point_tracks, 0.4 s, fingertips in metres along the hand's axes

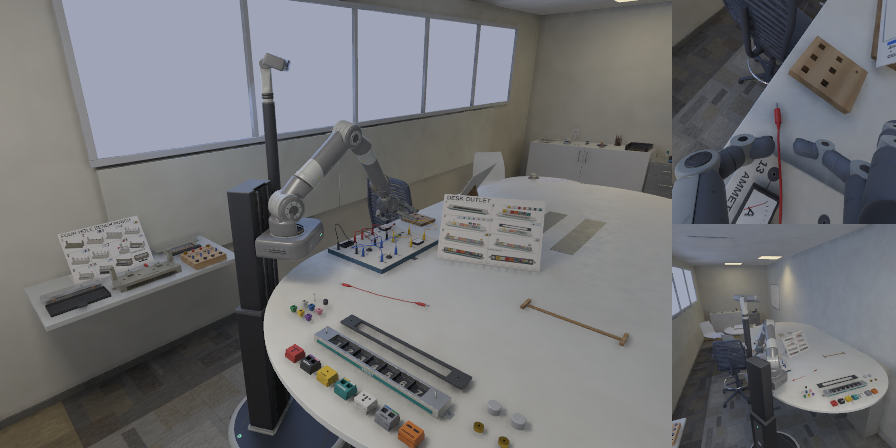R 309 -30 2182, 34 60 73, 93 -7 -37, 21, tips 0 -23 158, 30 124 158, 0 21 160, -30 124 158. Base. Camera 798, -2 -94 -35
0: (387.0, 203.3, 2.095)
1: (388.7, 217.7, 2.190)
2: (396.1, 217.1, 2.175)
3 thumb: (0.000, -0.023, 0.158)
4 index: (0.030, 0.124, 0.158)
5 middle: (0.000, 0.021, 0.160)
6 ring: (-0.030, 0.124, 0.158)
base: (0.000, 0.000, 0.000)

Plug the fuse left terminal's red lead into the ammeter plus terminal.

0: (388.6, 203.9, 2.124)
1: (389.4, 219.0, 2.216)
2: (396.8, 218.4, 2.203)
3 thumb: (0.000, -0.024, 0.159)
4 index: (0.030, 0.124, 0.156)
6 ring: (-0.030, 0.125, 0.157)
